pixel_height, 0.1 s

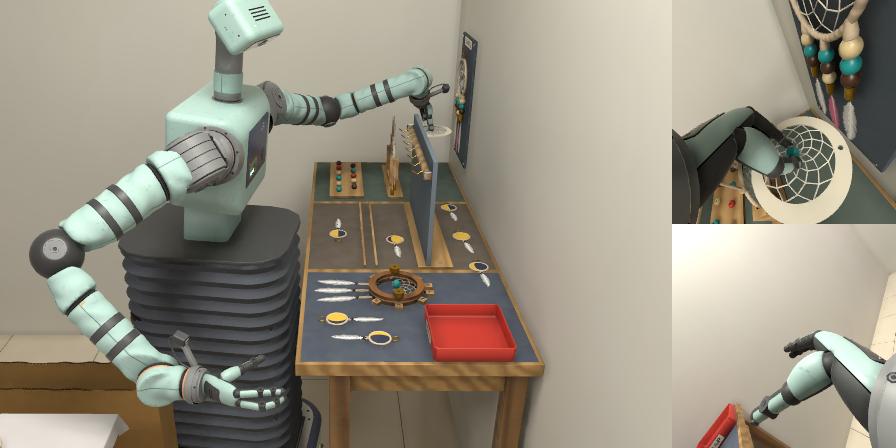R -114 714 900, 91 -8 41, 42 5 -91, 81, tips 13 -10 103, 18 89 104, 3 90 105. L 304 590 2001, 32 95 -3, 6 -5 -100, 8, tips 13 -22 104, 13 -47 106, 6 -38 53. Base. Camera 798, 0 42 91, 100 0 0

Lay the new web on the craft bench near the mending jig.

R269375084 L432112259500518500492t501486496i502514494m500500500 B500500500
